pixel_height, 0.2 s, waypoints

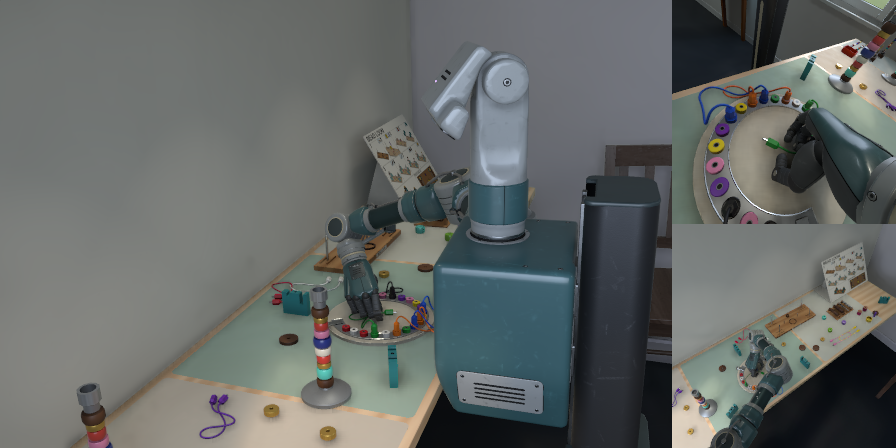R 60 695 1395, 29 96 0, -1 0 -100, 10, tips 17 29 106, 17 65 108, 6 43 74, -10 40 66, -21 39 60. Base. Camera 699, -2 32 95, 100 6 0

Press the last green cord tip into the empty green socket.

R380317002500500500493t500505500i501495500m500500499r500500500l501500499 B500500500
